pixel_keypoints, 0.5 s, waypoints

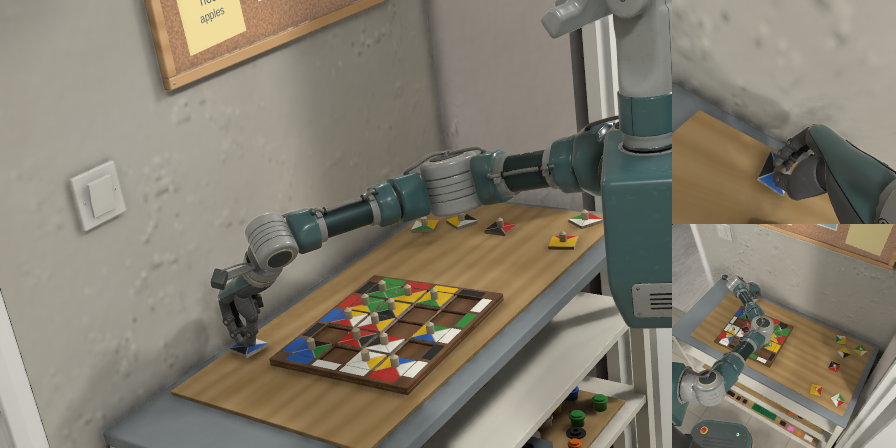R -155 195 1810, 16 91 37, -69 -16 70, 5, tips 15 37 124, 24 55 126, 6 58 126, -10 40 63, -21 39 57. Base. Camera 1691, -16 -92 -37

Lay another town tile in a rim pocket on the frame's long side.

R428537477446633479436632474t501507498i499496499m500496498r500501496l501500496 B499500500
